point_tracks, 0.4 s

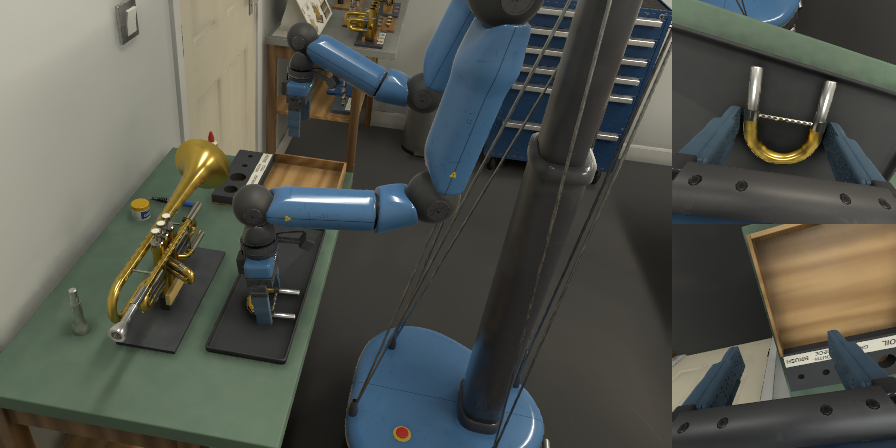R -95 -262 1549, -7 82 57, -20 55 -81, 94. L -133 150 1176, 5 82 57, -6 57 -82, 94. Base. Camera 826, 7 -82 -57
0: (300.1, 78.5, 1.480)
1: (303.7, 113.6, 1.596)
2: (292.7, 131.9, 1.503)
10: (260.0, 250.8, 1.108)
11: (262.9, 319.2, 1.130)
12: (271.9, 280.4, 1.222)
base: (0.000, 0.000, 0.000)

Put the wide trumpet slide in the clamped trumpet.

0: (300.0, 78.5, 1.481)
1: (303.6, 113.7, 1.596)
2: (292.7, 131.9, 1.503)
10: (259.8, 250.6, 1.108)
11: (264.5, 311.9, 1.146)
12: (270.4, 286.9, 1.206)
